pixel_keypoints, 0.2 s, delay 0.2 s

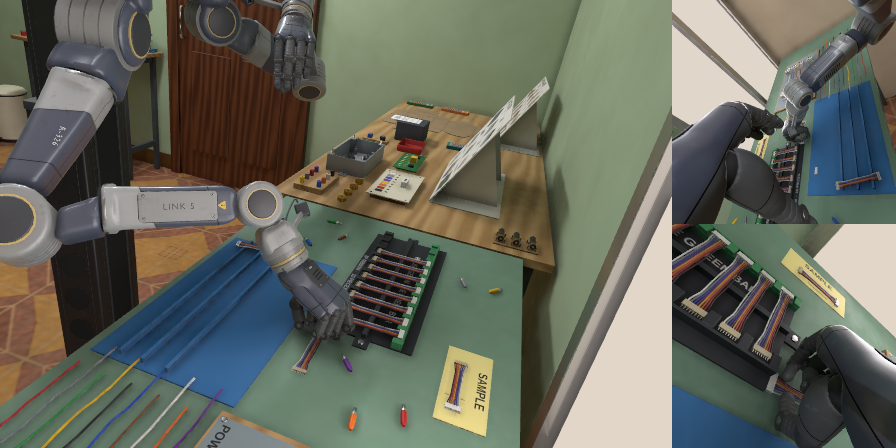R -25 180 756, -11 90 42, 93 24 -29, 3, tips 12 34 107, 18 59 108, 6 45 63, -10 42 56, -21 41 51. L -103 -267 907, -11 97 20, -8 -20 98, 96, tips 15 12 123, 21 -106 124, 4 -106 125, -13 -107 122, -28 -104 102. Base. Camera 490, 12 -89 -44

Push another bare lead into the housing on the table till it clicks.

R494566524481656523491661525t508520488i504480488m500500500r500500500l501500500 L451193501446295500445288500 B500500500
